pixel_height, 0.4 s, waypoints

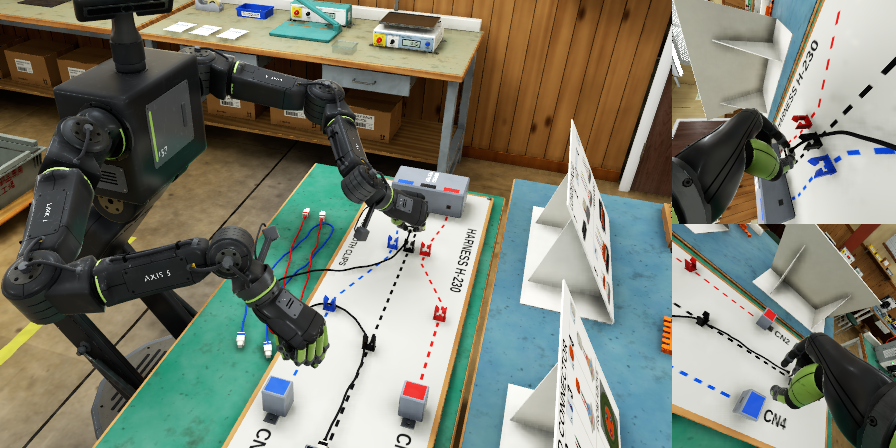R -44 739 703, -1 100 0, 95 1 -32, 19, tips 15 23 125, 15 71 125, 6 44 74, -10 40 66, -22 39 59. L 194 817 1197, 17 79 59, -97 2 25, 3, tips 16 -33 124, 17 -57 125, 6 -45 63, -10 -43 56, -22 -42 51. Base. Camera 884, 1 56 83, 100 -2 0

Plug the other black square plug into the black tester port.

R300357144500500500501t500500500i500500500m500500500r500500500l500500500 L410234043513491493497t502483494i502516494m500500500r500500500l500500500 B500500500
